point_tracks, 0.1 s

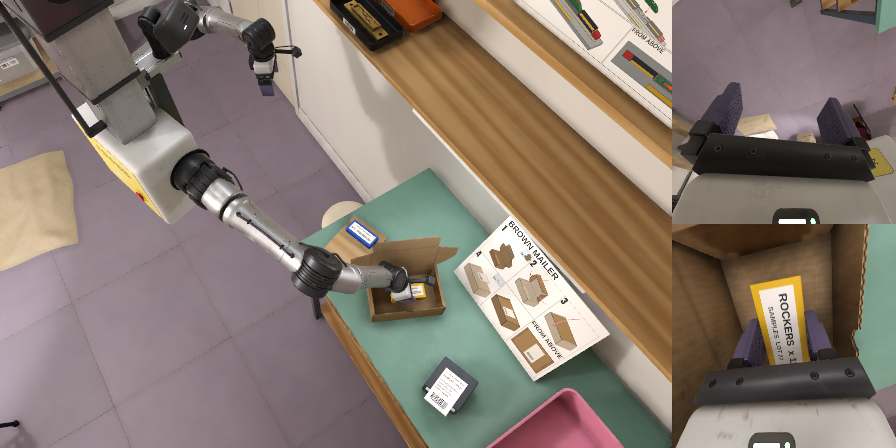R 234 219 1618, 43 38 82, 10 88 -47, 48. L -210 -457 1586, 7 50 86, -5 87 -50, 94. Base. Camera 1594, -2 -47 -88
0: (394.7, 279.8, 1.520)
1: (405.4, 280.8, 1.633)
2: (408.9, 300.5, 1.602)
10: (261.4, 49.1, 1.483)
11: (266.8, 92.5, 1.558)
12: (271.1, 66.7, 1.614)
base: (0.000, 0.000, 0.000)

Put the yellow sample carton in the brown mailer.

0: (394.0, 282.9, 1.542)
1: (404.9, 285.4, 1.653)
2: (407.8, 301.5, 1.627)
10: (261.4, 49.1, 1.483)
11: (266.8, 92.5, 1.558)
12: (271.2, 66.7, 1.615)
